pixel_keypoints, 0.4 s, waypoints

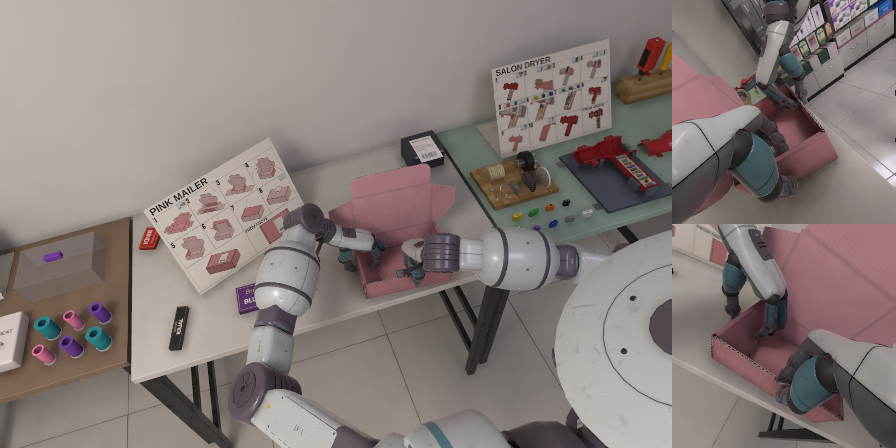R 219 145 1303, 11 69 71, -22 -68 70, 0, tips 21 46 153, 29 63 154, 6 63 154. L 79 116 1359, 20 62 76, -96 27 4, 44, tips 22 -27 153, 30 -90 154, 5 -93 154. Base. Camera 2029, -11 -63 -77

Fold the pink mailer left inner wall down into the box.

R578536506580585503576574508t504532486i499479490m500492495 L520524510515564508533558511t500495499i500506499m500504500 B500500500
